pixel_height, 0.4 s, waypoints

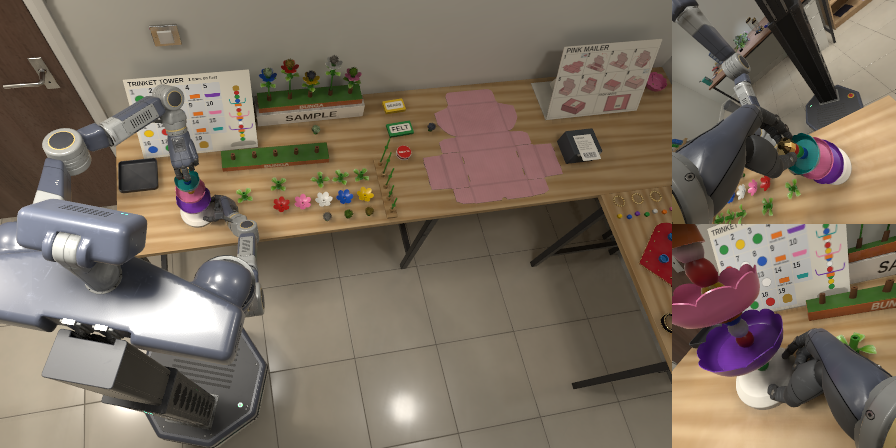R -310 1651 766, -76 64 9, 10 -2 99, 30, tips 17 16 124, 16 78 125, 6 44 72, -9 41 64, -22 39 58. L -350 1388 773, 0 100 -1, -27 1 96, 19, tips 17 -29 124, 24 -63 125, 4 -64 125, -10 -43 56, -22 -42 51. Base. Camera 1685, 8 91 40, 100 -8 0

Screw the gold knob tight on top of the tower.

R207211029499499500501t497499500i499500500m500500499r500500500l500500500 L182170298501540500484t496465484i497519492m501517492r500500500l501501501 B500500500
